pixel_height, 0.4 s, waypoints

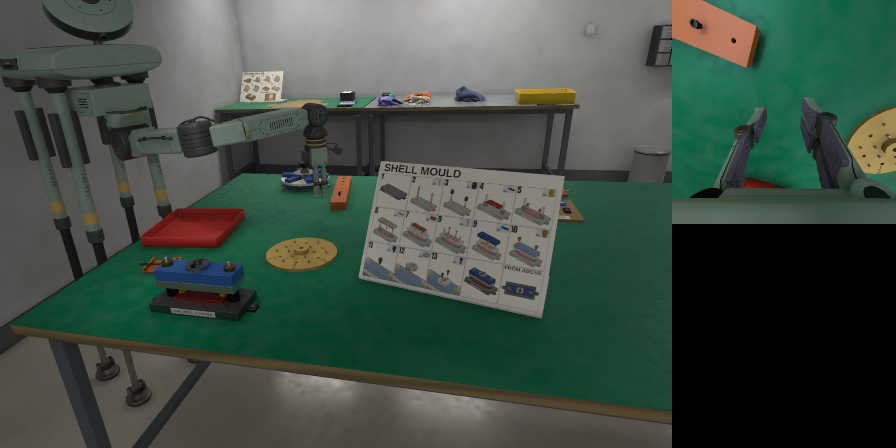R -80 451 1399, -1 100 0, 28 0 -96, 44. Base. Camera 552, -2 38 92, 100 5 0

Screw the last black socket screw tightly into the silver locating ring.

R337182080500483499500 B500500500
